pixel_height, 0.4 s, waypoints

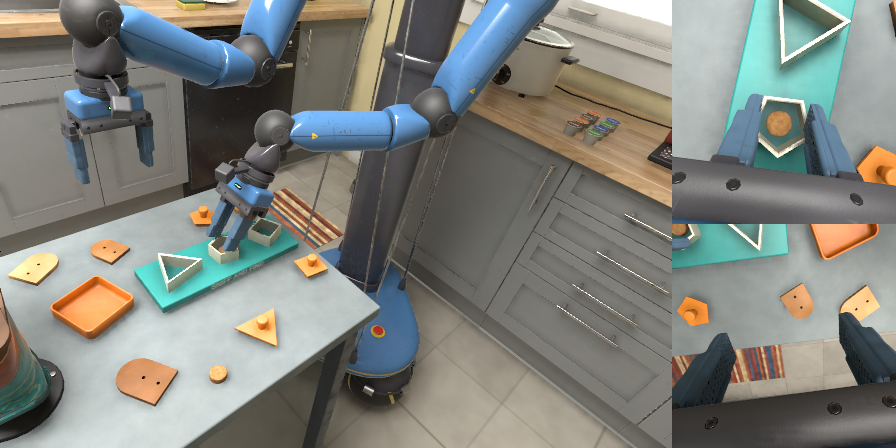R -298 409 603, 0 100 -6, -67 -4 -74, 94. L -127 545 610, -34 86 -37, -73 0 68, 40. Camera 610, 10 61 78, 99 -16 0

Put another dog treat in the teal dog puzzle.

R128187183489514497446 L233224102500498499540
